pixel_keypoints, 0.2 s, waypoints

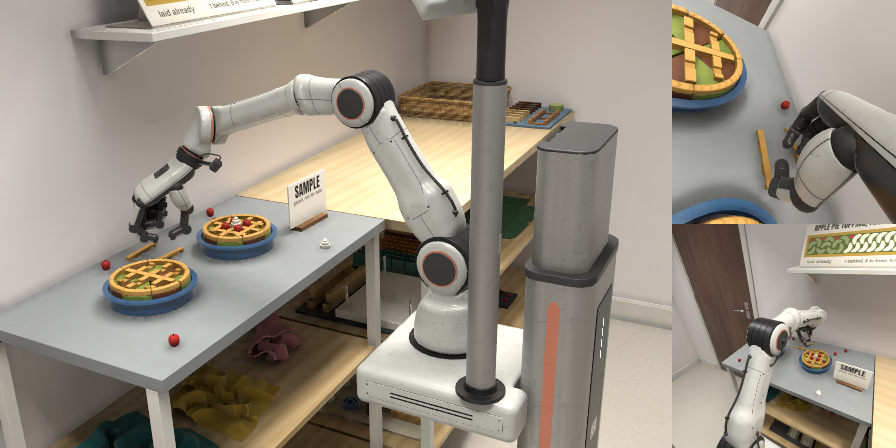R -398 39 1819, 1 91 42, -94 15 -30, 8, tips 24 45 154, 25 88 156, 9 62 105, -14 57 94, -30 55 84. Base. Camera 1564, -4 -93 -35

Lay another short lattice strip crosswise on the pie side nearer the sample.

R324452501338521499322524501t500500500i500500500m499500500r500500499l500501499 B500500500
